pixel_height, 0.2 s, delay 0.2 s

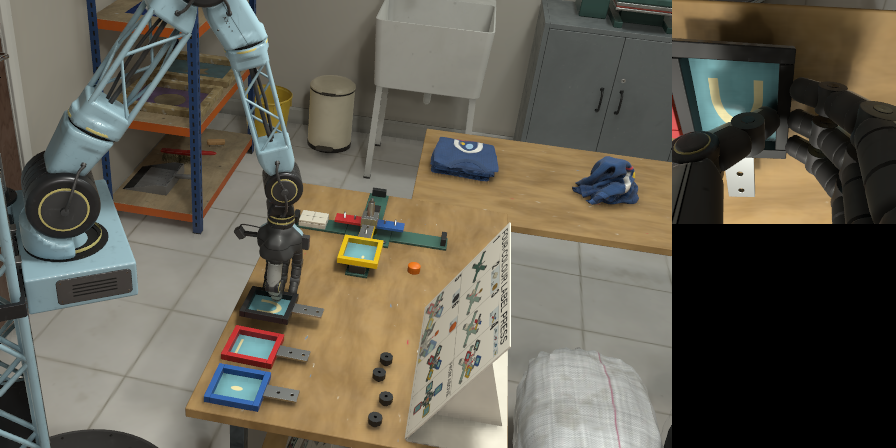R -58 1069 1464, 0 100 0, 19 0 98, 6, tips 0 -16 175, 30 13 177, 0 13 178, -30 13 178. Base. Camera 1117, 4 52 85, 100 -7 0

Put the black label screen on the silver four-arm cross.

R287247143499516500494t500529484i500485494m500484493r500485493 B500500500
